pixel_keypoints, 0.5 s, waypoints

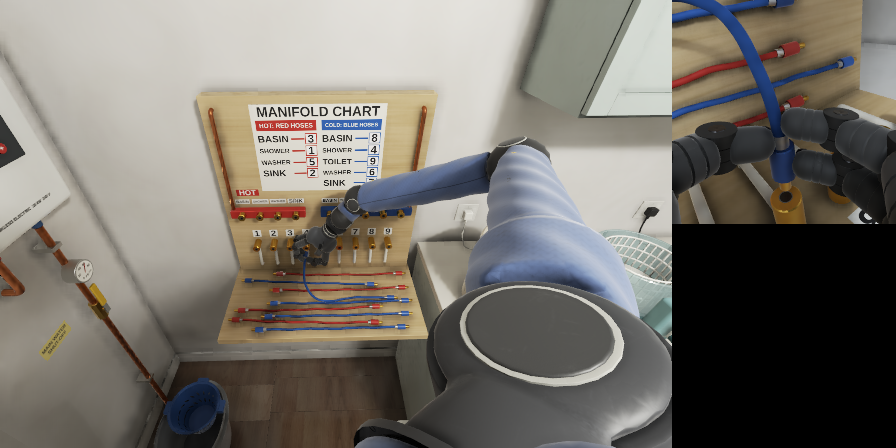R -121 129 1163, -54 57 62, -81 -56 -19, 7, tips 0 -17 159, 15 7 161, -15 17 160. Base. Head -48 37. Camera 967, 0 -80 -60

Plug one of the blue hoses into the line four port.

R484523507470551504466547506t500511494i500490495m500490495 B500500500
